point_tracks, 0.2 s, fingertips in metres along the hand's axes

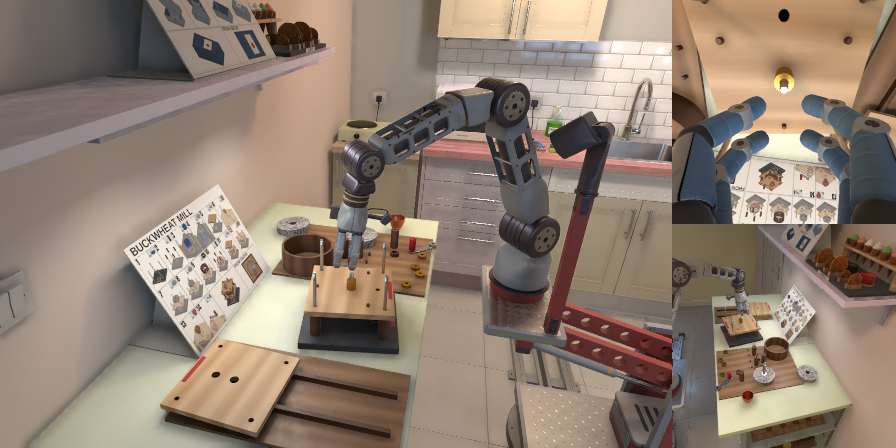R 22 85 1126, -15 89 43, -4 43 -90, 31, tips 18 -23 147, 18 24 147, -18 23 146, -18 -23 146. Base. Camera 746, 1 -90 -43
0: (351.9, 213.6, 1.074)
1: (344.2, 252.7, 1.149)
2: (343.6, 263.2, 1.103)
3 thumb: (0.018, -0.023, 0.147)
4 index: (0.018, 0.024, 0.147)
5 middle: (-0.018, 0.023, 0.146)
6 ring: (-0.018, -0.023, 0.146)
base: (0.000, 0.000, 0.000)

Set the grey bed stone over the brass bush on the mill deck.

0: (352.2, 207.9, 1.069)
1: (344.5, 247.4, 1.145)
2: (343.9, 258.1, 1.097)
3 thumb: (0.018, -0.025, 0.147)
4 index: (0.018, 0.025, 0.147)
5 middle: (-0.018, 0.025, 0.146)
6 ring: (-0.018, -0.025, 0.146)
